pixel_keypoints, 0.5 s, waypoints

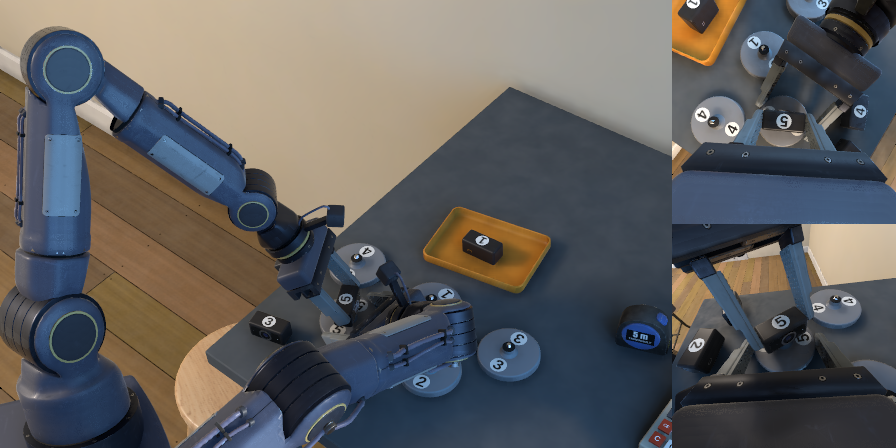R 26 141 1669, -56 0 83, 69 -56 46, 89. L 14 111 1649, 58 65 50, -22 71 -67, 59. Camera 2162, -11 -70 -70

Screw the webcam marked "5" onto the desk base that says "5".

R565649500495667503537612498 L475508515491630509526594493
